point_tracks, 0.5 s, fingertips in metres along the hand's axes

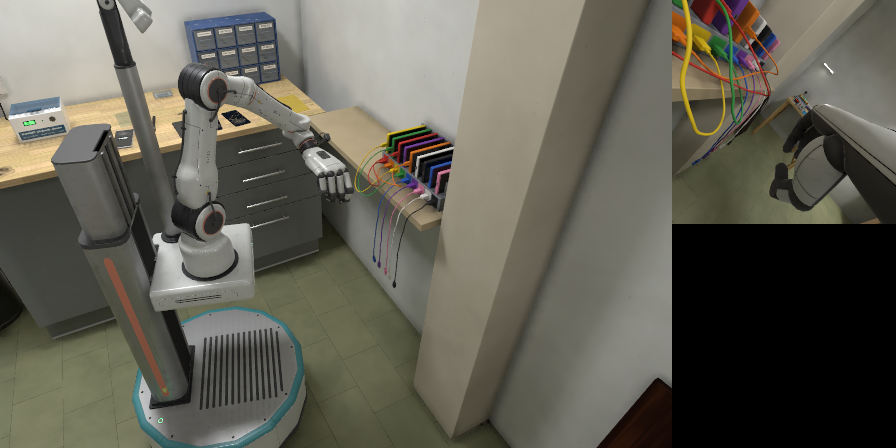R 3 -66 1463, 12 95 29, 65 15 -74, 10, tips 25 44 155, 25 90 157, 9 61 105, -14 57 94, -30 55 84. Base. Camera 1728, -1 -79 -61
0: (331.4, 166.9, 1.429)
1: (332.8, 202.4, 1.475)
2: (338.8, 203.4, 1.452)
3 thumb: (0.025, 0.044, 0.155)
4 index: (0.025, 0.090, 0.157)
5 middle: (0.009, 0.061, 0.105)
6 ring: (-0.014, 0.057, 0.094)
7 little: (-0.030, 0.055, 0.084)
base: (0.000, 0.000, 0.000)

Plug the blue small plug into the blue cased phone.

0: (332.7, 195.9, 1.526)
1: (334.1, 231.1, 1.520)
2: (341.9, 229.5, 1.507)
4 index: (0.025, 0.089, 0.157)
5 middle: (0.009, 0.062, 0.106)
6 ring: (-0.014, 0.058, 0.093)
